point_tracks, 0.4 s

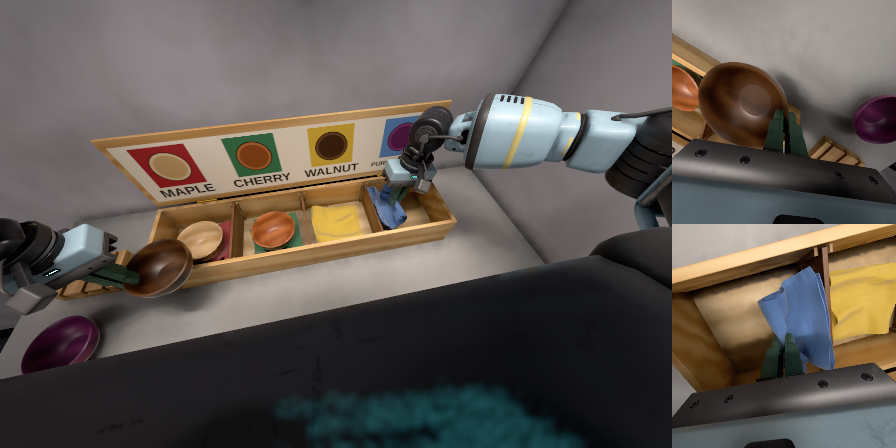R 159 -64 609, -14 59 80, -97 8 -22, 5. L -376 100 404, 15 50 85, -87 48 -12, 5. Base. Head -12 55. Camera 550, 0 -57 -82
0: (411.8, 164.1, 0.513)
1: (397.8, 199.1, 0.612)
2: (389.5, 199.6, 0.606)
10: (41.5, 253.4, 0.301)
11: (119.6, 282.2, 0.402)
12: (133.0, 275.3, 0.405)
base: (0.000, 0.000, 0.000)
head: (-0.201, 0.967)

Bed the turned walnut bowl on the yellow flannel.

0: (426.8, 172.1, 0.546)
1: (408.4, 204.4, 0.642)
2: (402.3, 204.6, 0.637)
10: (41.3, 253.5, 0.301)
11: (120.7, 281.6, 0.402)
12: (131.7, 275.9, 0.405)
